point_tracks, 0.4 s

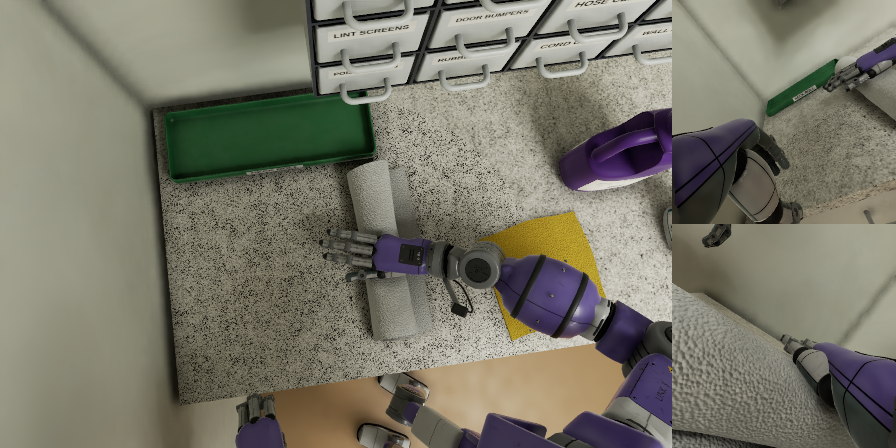R 61 69 947, -45 6 89, -87 -22 -43, 29, tips 56 104 74, 27 143 97, 4 154 102, -17 145 97. L -100 314 790, -6 1 100, 34 94 1, 42, tips 15 -18 124, 21 -75 125, 4 -76 125, -12 -76 122. Base. Camera 951, 1 -15 -99
0: (402.8, 259.9, 0.840)
1: (377.5, 261.7, 0.957)
2: (355.6, 256.8, 0.936)
3: (0.056, 0.104, 0.074)
4: (0.027, 0.143, 0.097)
5: (0.004, 0.154, 0.102)
6: (-0.017, 0.145, 0.097)
10: (266.7, 454.1, 0.670)
11: (279.2, 438.3, 0.790)
12: (265.9, 401.8, 0.789)
13: (0.015, -0.018, 0.124)
14: (0.021, -0.075, 0.125)
15: (0.004, -0.076, 0.125)
16: (-0.012, -0.076, 0.122)
base: (0.000, 0.000, 0.000)

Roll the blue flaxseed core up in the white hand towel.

0: (448.3, 251.6, 0.846)
1: (416.7, 254.3, 0.963)
2: (396.0, 249.3, 0.941)
3: (0.055, 0.104, 0.074)
4: (0.026, 0.143, 0.097)
10: (266.7, 453.8, 0.669)
11: (279.1, 438.1, 0.789)
12: (265.7, 401.4, 0.789)
14: (0.021, -0.076, 0.125)
15: (0.004, -0.075, 0.124)
16: (-0.012, -0.076, 0.121)
